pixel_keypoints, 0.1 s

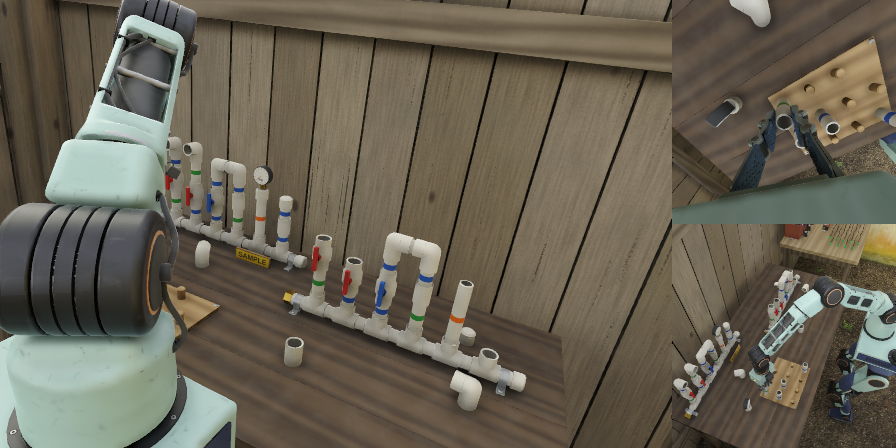R -446 48 973, -12 93 36, 76 32 -57, 25. Base. Camera 564, 12 -92 -37

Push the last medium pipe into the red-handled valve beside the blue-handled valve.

R300450497299521494307530500
